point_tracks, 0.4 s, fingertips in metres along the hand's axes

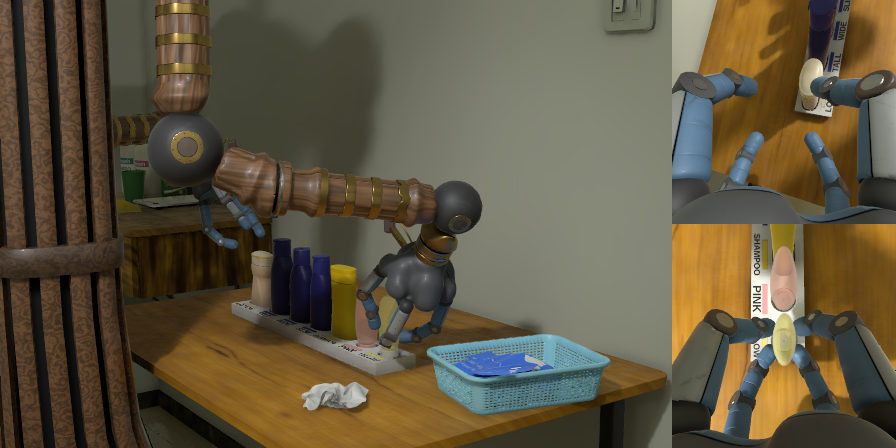R 94 178 1625, -31 72 62, 91 42 -3, 31, tips 0 -26 177, 27 0 177, 0 25 178, -25 -1 177. L -182 5 2053, 58 78 -23, -18 -15 -97, 90, tips 0 55 179, 55 0 179, 0 -54 179, -54 0 179. Camera 495, -1 -99 -15
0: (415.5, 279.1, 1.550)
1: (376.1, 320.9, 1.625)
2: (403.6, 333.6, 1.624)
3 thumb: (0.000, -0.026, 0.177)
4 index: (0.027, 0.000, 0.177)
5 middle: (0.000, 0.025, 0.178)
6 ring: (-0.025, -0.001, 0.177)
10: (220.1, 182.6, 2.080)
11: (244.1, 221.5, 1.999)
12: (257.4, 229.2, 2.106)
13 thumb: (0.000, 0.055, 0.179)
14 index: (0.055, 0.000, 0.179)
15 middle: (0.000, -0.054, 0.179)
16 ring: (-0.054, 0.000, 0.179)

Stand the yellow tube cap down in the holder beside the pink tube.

0: (415.3, 283.3, 1.552)
1: (380.0, 326.8, 1.626)
2: (399.6, 335.8, 1.625)
3 thumb: (0.000, -0.022, 0.176)
4 index: (0.018, -0.001, 0.173)
5 middle: (-0.001, 0.015, 0.173)
6 ring: (-0.016, 0.002, 0.174)
10: (220.2, 182.5, 2.080)
11: (244.1, 221.4, 1.999)
12: (257.4, 229.2, 2.106)
15 middle: (0.000, -0.055, 0.179)
16 ring: (-0.055, 0.000, 0.179)
